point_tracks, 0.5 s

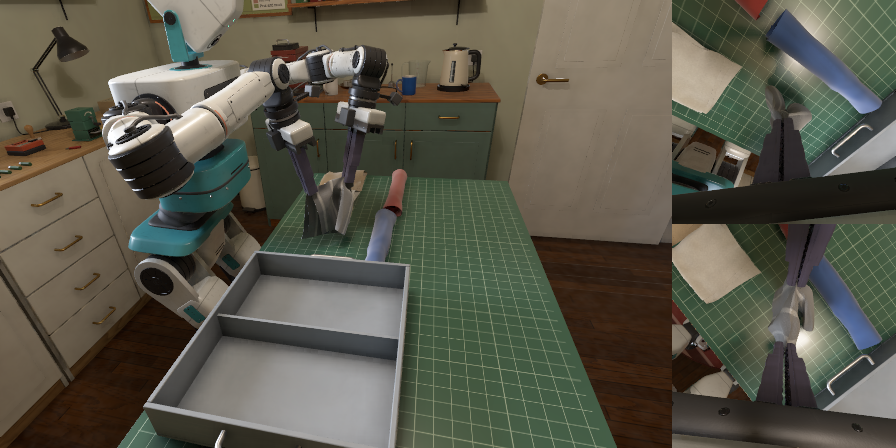R -60 -83 851, 26 76 60, 53 41 -75, 4. L 30 -114 893, -17 91 37, 53 40 -75, 2. Base. Camera 508, -5 -86 -50
0: (292.2, 140.4, 0.780)
1: (306.8, 185.1, 0.860)
2: (311.7, 188.6, 0.842)
10: (356.7, 126.0, 0.849)
11: (349.7, 177.5, 0.885)
12: (344.8, 174.7, 0.902)
base: (0.000, 0.000, 0.000)

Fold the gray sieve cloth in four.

0: (310.8, 142.7, 0.758)
1: (319.3, 187.5, 0.844)
2: (327.8, 189.9, 0.830)
10: (356.5, 123.4, 0.864)
11: (354.4, 174.8, 0.896)
12: (346.5, 173.0, 0.908)
